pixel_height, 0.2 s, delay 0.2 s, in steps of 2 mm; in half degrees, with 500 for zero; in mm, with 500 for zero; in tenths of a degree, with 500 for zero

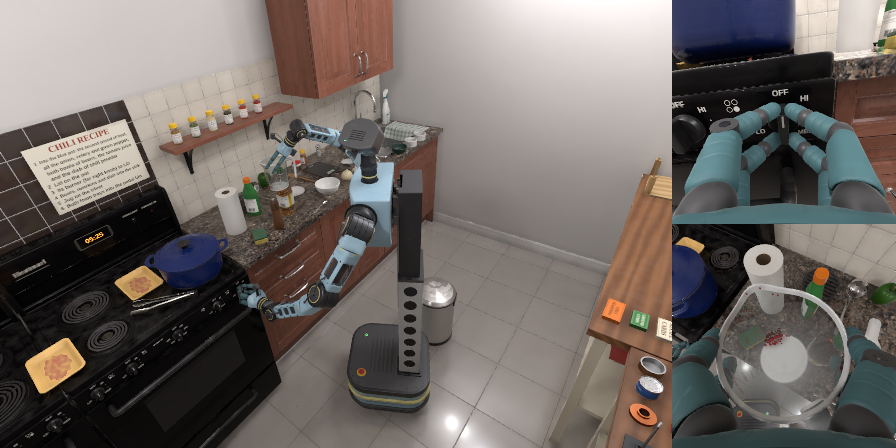R -369 714 1634, -65 75 12, 18 0 98, 112, tips 19 -67 128, 19 67 129, -19 60 133, -19 -62 132. L -537 1127 1205, -76 0 65, 64 13 76, 3, tips 19 8 129, 19 -11 131, -19 -9 130, -19 11 131. Base. Camera 1984, -6 56 83, 100 10 0

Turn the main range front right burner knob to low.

R274162636500500500491t499519505i502470505m502441496r502560498 L242289428430500559497t500478487i500537474m500534475r500464474 B500500500
